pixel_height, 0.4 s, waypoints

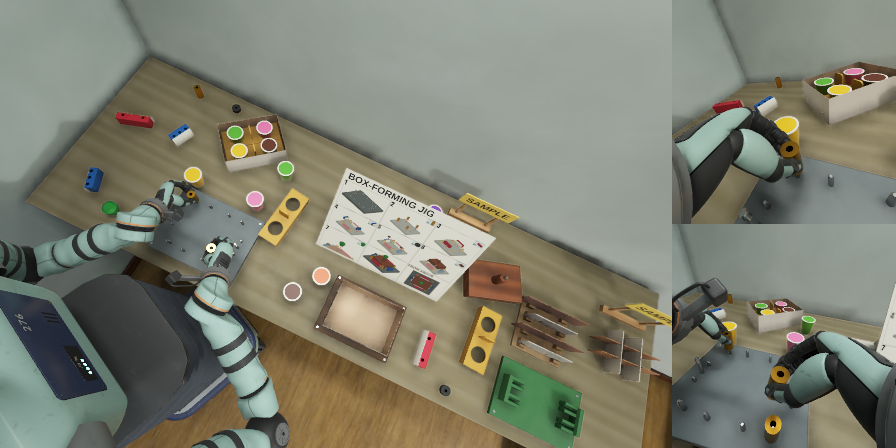R -220 839 194, -50 79 34, 56 0 83, 14, tips 13 24 104, 18 50 105, 4 52 105. L -307 893 354, 48 85 23, 34 6 -94, 15, tips 13 -25 105, 17 -53 105, 4 -52 105. Base. Camera 964, 10 95 30, 99 -11 0

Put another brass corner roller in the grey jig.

R211247125500500500486t501515495i499491496m500494498 L191196061500500500486t501483494i500511496m500507497 B500500500
